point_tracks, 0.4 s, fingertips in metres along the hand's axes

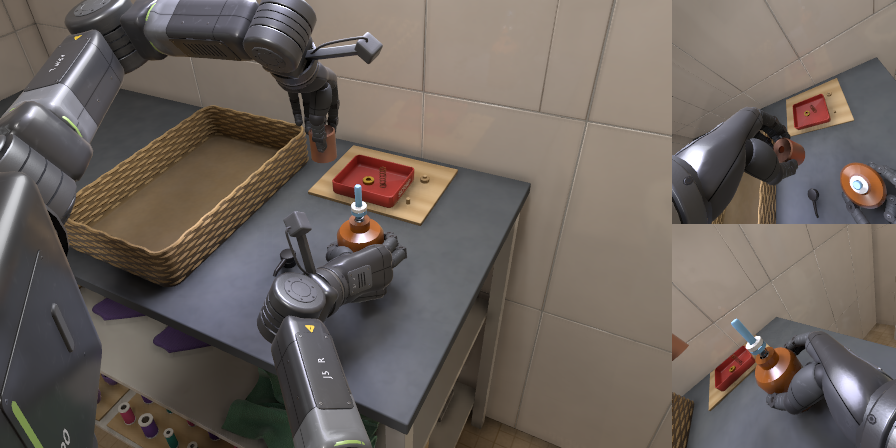R 38 33 879, -5 -24 97, 99 -11 2, 64, tips 16 8 124, 24 87 125, 7 87 125, -10 43 56, -22 42 51. L -18 -135 856, 7 78 62, -18 62 -76, 32, tips 16 -23 124, 22 -69 125, 3 -70 125, -12 -63 122, -28 -65 109. Base. Camera 1472, -7 -78 -63
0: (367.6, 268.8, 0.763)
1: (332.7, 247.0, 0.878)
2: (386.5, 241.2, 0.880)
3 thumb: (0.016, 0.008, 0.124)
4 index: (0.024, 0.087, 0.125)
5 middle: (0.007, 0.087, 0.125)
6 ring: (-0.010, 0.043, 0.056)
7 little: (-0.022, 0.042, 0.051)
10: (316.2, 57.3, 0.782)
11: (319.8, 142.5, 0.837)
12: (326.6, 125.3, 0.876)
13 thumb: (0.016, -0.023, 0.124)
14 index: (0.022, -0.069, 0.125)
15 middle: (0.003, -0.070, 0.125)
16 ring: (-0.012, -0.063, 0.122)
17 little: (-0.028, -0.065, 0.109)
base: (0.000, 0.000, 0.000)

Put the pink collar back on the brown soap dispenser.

0: (367.9, 269.4, 0.763)
1: (337.7, 246.9, 0.879)
2: (382.0, 242.2, 0.880)
3 thumb: (0.018, 0.057, 0.110)
4 index: (0.021, 0.062, 0.121)
5 middle: (0.006, 0.062, 0.119)
6 ring: (-0.011, 0.043, 0.055)
7 little: (-0.022, 0.041, 0.051)
10: (345.1, 61.7, 0.710)
11: (355.0, 150.9, 0.771)
12: (344.9, 138.5, 0.799)
13 thumb: (0.017, -0.044, 0.119)
14 index: (0.021, -0.057, 0.122)
15 middle: (0.004, -0.062, 0.122)
17 little: (-0.027, -0.065, 0.109)
